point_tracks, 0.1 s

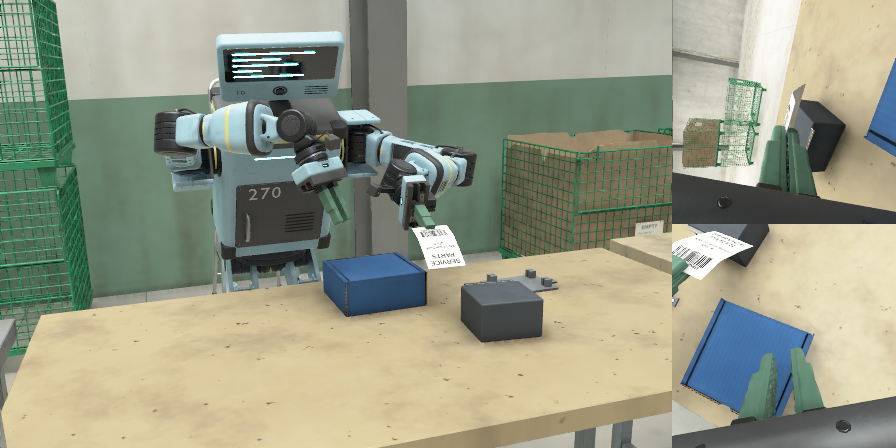R 9 -15 1347, 43 90 -10, -62 22 -75, 15. L 190 5 1351, 22 53 -82, -4 84 54, 0. Base. Camera 501, -3 -97 -24
0: (314.3, 163.8, 1.358)
1: (344.6, 214.0, 1.360)
2: (334.1, 217.6, 1.334)
10: (409.4, 196.3, 1.449)
11: (427.0, 229.6, 1.356)
12: (428.2, 221.3, 1.345)
base: (0.000, 0.000, 0.000)

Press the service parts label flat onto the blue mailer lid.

0: (314.2, 163.8, 1.358)
1: (344.5, 214.0, 1.360)
2: (334.0, 217.6, 1.334)
10: (387.6, 195.6, 1.479)
11: (404.7, 228.0, 1.387)
12: (405.7, 219.9, 1.376)
